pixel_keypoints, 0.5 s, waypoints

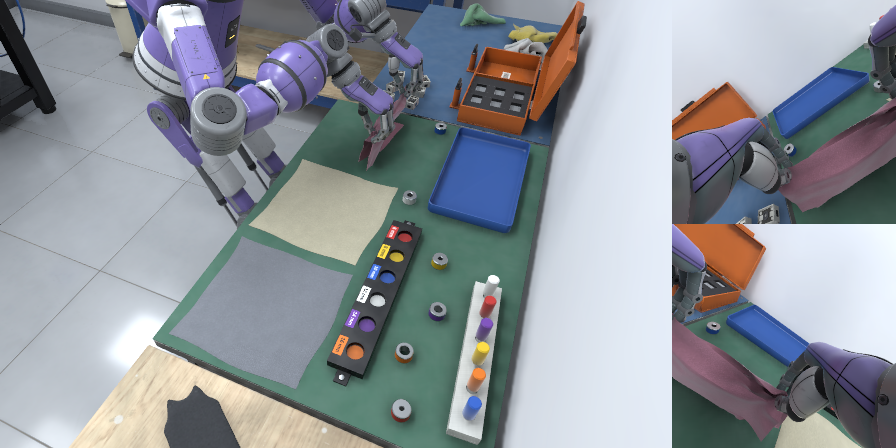R 90 -211 1060, 5 70 72, 92 25 -30, 2, tips 15 41 123, 21 57 125, 4 57 124, -12 54 122. L 172 -341 1183, 5 69 72, -92 -25 31, 0, tips 15 -45 122, 21 -58 126, 4 -56 125, -13 -52 122. Base. Camera 731, 0 -68 -73

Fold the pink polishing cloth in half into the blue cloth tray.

R555268461551344462557346464t500505499i500496499m500499499r500501500 L582211467575282468583284468t501496499i499508497m500502499r500500500 B500500500
